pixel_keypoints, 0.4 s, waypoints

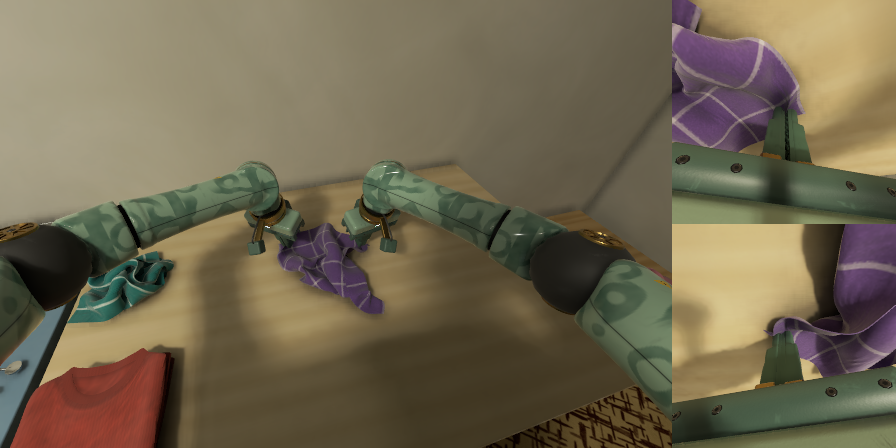R 59 39 683, -14 53 84, -89 30 -34, 0. L -116 41 681, 12 52 85, -92 -27 30, 2. Base. Head 0 42. Camera 1281, 0 -74 -67

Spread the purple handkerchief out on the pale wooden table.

R537473489530513495517521486 L435484504447524501453526505 B500500500
